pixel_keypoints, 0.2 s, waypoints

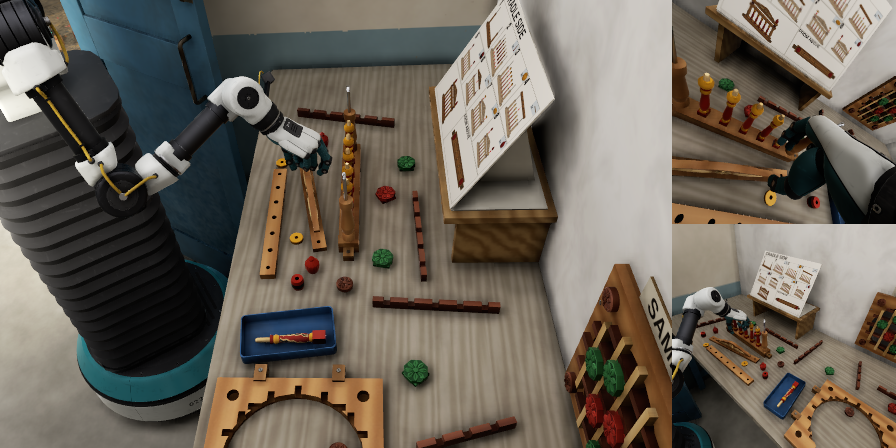R -64 -128 1299, 8 65 76, 98 10 -18, 47, tips 15 16 125, 24 77 126, 6 77 126, -9 41 66, -21 39 59. Base. Camera 1024, -6 -68 -73

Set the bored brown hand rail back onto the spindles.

R446375524441435520466437523t500500500i500500500m500500500r500500500l500500500 B500500500
